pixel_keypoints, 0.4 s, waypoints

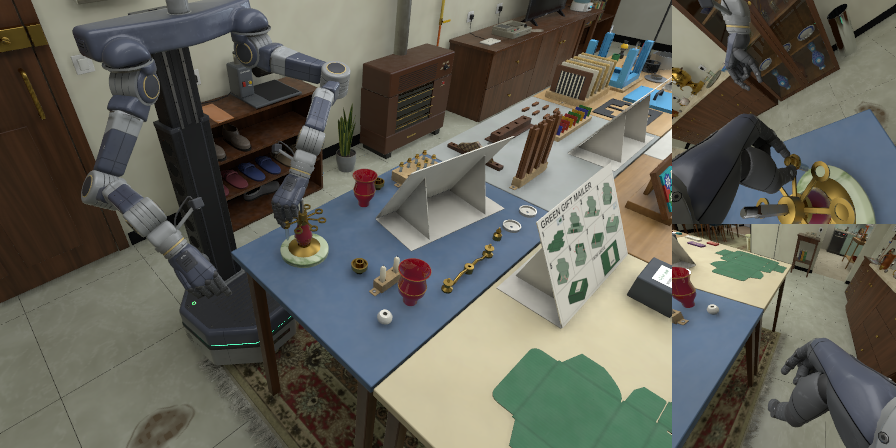R -272 147 1041, 32 56 77, 60 51 -62, 24, tips 15 19 124, 15 74 125, 7 44 74, -10 40 66, -21 39 59. L -142 -9 1240, 1 80 59, 54 -50 67, 4, tips 16 -33 125, 16 -60 126, 7 -45 63, -10 -43 56, -22 -42 51. Base. Camera 917, 0 -78 -63

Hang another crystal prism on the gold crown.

R358553500383583498390597502t500500500i500501500m500500500r500500499l500500500 L447426490453477493446486488t500506500i499493500m500501505r500501505l500502504 B500500500
